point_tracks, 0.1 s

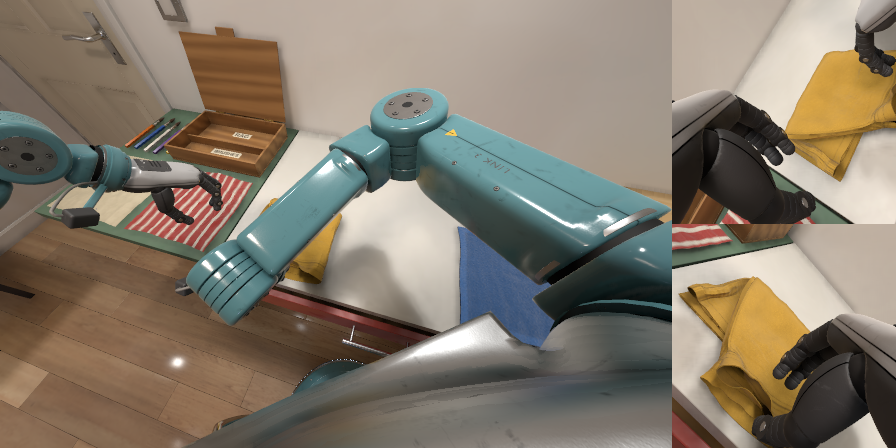R -107 81 462, 0 55 83, 15 -82 54, 39, tips 15 20 124, 21 74 125, 4 74 125. L -268 -25 447, 0 57 82, -71 58 -40, 39, tips 15 -20 124, 21 -74 125, 4 -74 125. Base. Head -20 55. Camera 617, 0 -57 -82
0: (268.6, 231.9, 0.362)
1: (279.0, 275.8, 0.445)
2: (287.0, 249.3, 0.478)
3: (0.015, 0.020, 0.124)
4: (0.021, 0.074, 0.125)
5: (0.004, 0.074, 0.125)
10: (162.7, 162.7, 0.348)
11: (186.0, 218.8, 0.435)
12: (214.3, 202.4, 0.459)
13: (0.015, -0.020, 0.124)
14: (0.021, -0.074, 0.125)
15: (0.004, -0.074, 0.125)
base: (0.000, 0.000, 0.000)
head: (-0.349, 0.960)

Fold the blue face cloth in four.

0: (268.1, 230.0, 0.357)
1: (278.4, 276.1, 0.439)
2: (286.2, 249.1, 0.472)
10: (162.6, 162.7, 0.348)
11: (185.9, 219.0, 0.435)
12: (214.3, 202.4, 0.459)
15: (0.004, -0.073, 0.125)
